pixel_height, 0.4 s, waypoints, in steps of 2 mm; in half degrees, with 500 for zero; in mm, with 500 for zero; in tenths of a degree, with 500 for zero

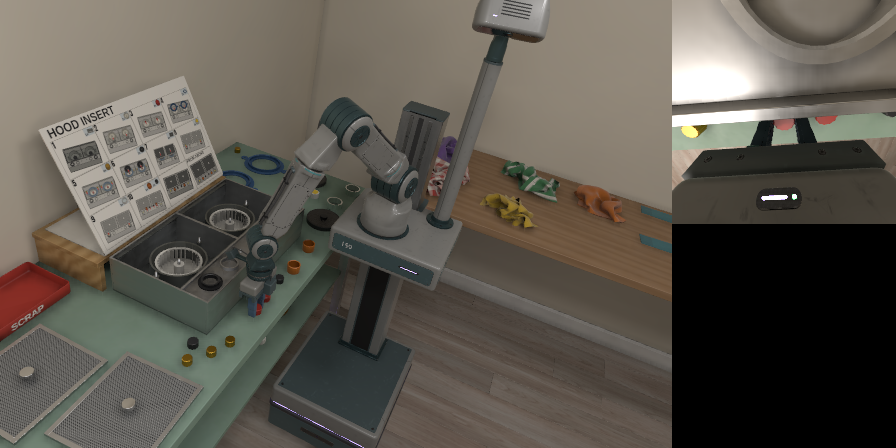R -59 980 1001, 1 100 0, 40 0 92, 28. Base. Camera 1834, 9 56 83, 99 -16 0

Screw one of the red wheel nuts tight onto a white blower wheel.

R255302437500500500472 B500500500
